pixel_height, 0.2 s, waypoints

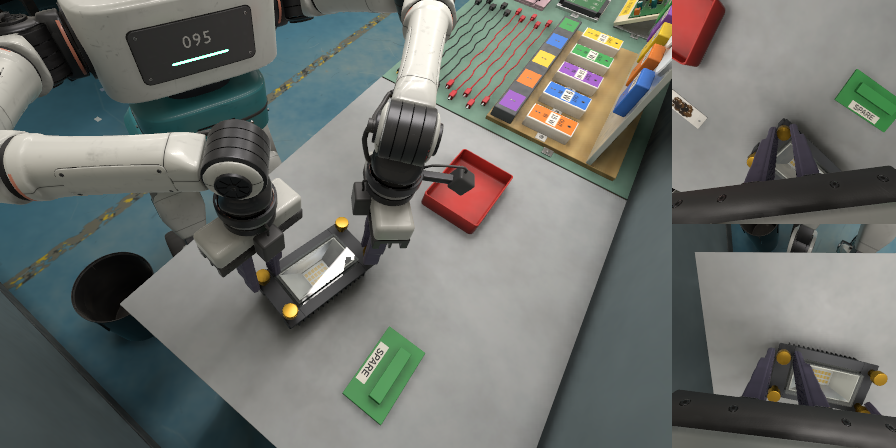R -75 540 254, 1 100 0, 70 0 71, 30. L 95 539 305, 0 100 0, 5 0 -100, 21. Base. Camera 613, 6 84 55, 100 -7 0

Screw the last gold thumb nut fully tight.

R262274073500462501470 L369249073500523500479 B500500500
